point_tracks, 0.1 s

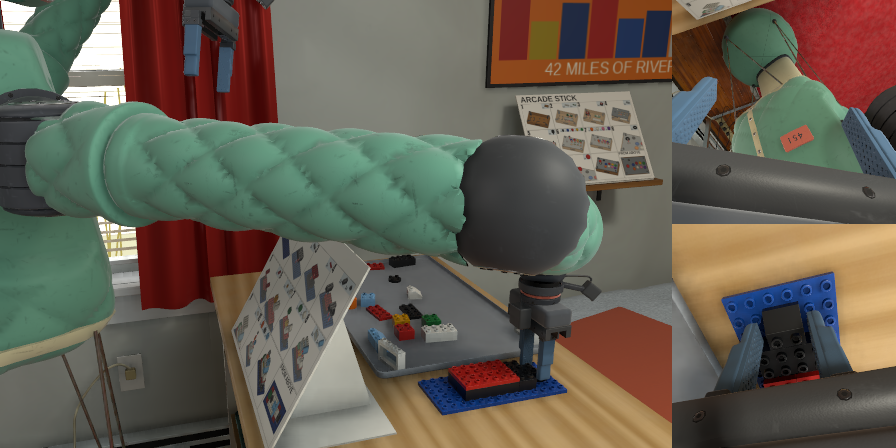R 335 238 1017, 2 96 26, 27 25 -93, 40. L -204 -236 966, -7 100 2, -22 1 -98, 110. Base. Camera 1336, -2 -96 -27
0: (538.8, 297.8, 0.986)
1: (523.7, 355.9, 1.045)
2: (544.1, 372.5, 0.990)
10: (212.5, 0.7, 0.963)
11: (189.2, 65.9, 0.902)
12: (223.6, 84.9, 1.029)
base: (0.000, 0.000, 0.000)

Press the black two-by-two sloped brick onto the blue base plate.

0: (538.7, 297.0, 0.985)
1: (522.6, 354.4, 1.047)
2: (544.9, 372.6, 0.987)
10: (212.5, 0.8, 0.963)
11: (189.2, 65.9, 0.902)
12: (223.6, 84.9, 1.029)
